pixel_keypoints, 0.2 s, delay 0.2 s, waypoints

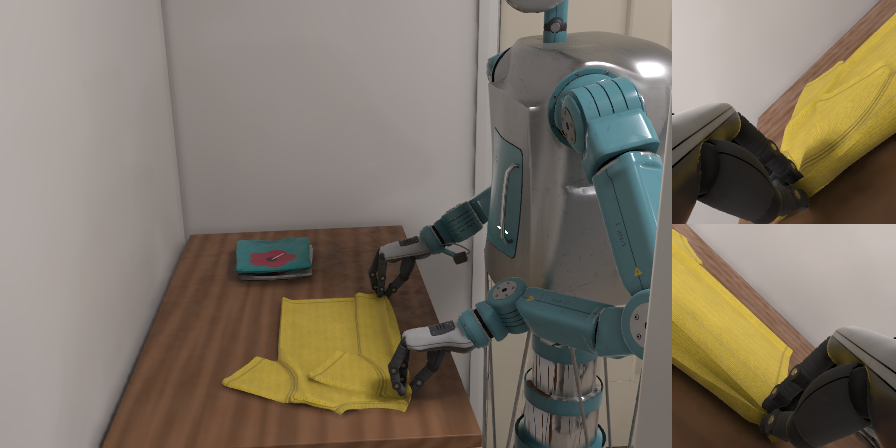R 98 142 1632, -35 90 28, -94 -32 -15, 0, tips 15 36 125, 22 50 126, 6 50 126. L 114 265 1266, -34 90 28, 94 31 15, 0, tips 16 -36 125, 21 -50 126, 5 -52 126. Base. Camera 683, -3 -95 -32

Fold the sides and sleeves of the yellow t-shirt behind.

R567522500555602501536592498t500488500i499518501m499516499 L597643499582744501557731498t500512500i500482500m499482500 B500500500
